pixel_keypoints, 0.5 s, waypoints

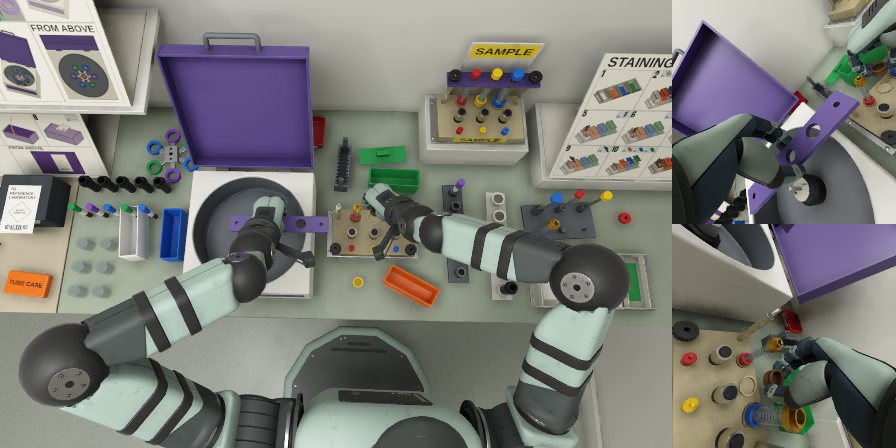R 89 -32 969, 4 22 98, -56 -80 20, 17, tips 13 23 104, 20 54 105, 5 53 105, -8 34 50. L -112 -2 860, 1 25 97, -2 97 -25, 27, tips 12 -18 104, 19 -58 105, 5 -58 106, -8 -36 46. Base. Camera 1036, 0 -25 -97

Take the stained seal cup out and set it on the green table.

R533480444534507453527495450t500508498i500496499m500496498r500501498 L433470500442508502443485498t501483496i499508498m500508497r500500500
